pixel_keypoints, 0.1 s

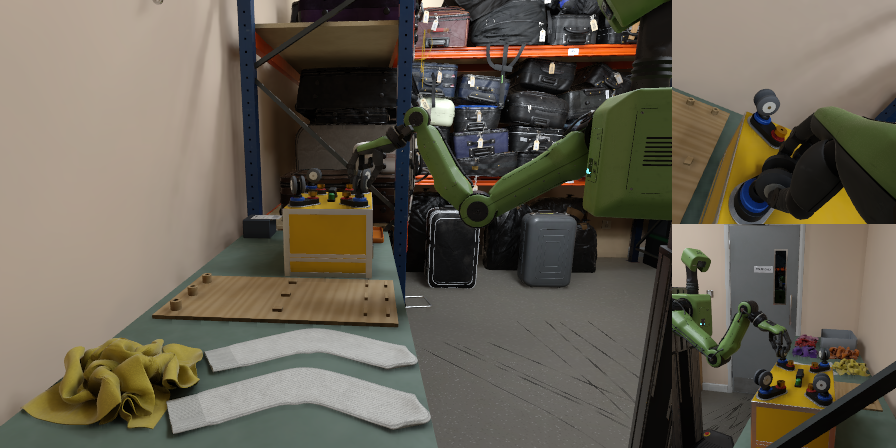R 71 -121 1160, -24 95 20, -91 -29 29, 29, tips 14 25 124, 23 69 126, 3 69 125, -10 43 55. Base. Camera 391, 0 -98 -20

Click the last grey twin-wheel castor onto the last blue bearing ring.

R534370501529436503518432499t507548475i498472490m502476489r500500500 B500500500
